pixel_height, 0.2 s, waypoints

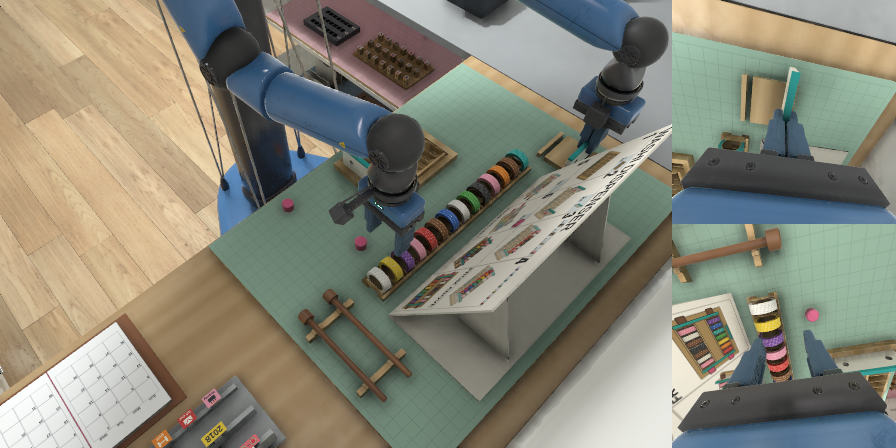R 51 733 465, -1 100 1, -67 -1 74, 54. L 441 758 674, 1 100 0, 68 -1 -73, 7. Base. Camera 832, -4 83 55, 100 5 0

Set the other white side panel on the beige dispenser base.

R407232089500500499500 L585130096500491502493 B500500500
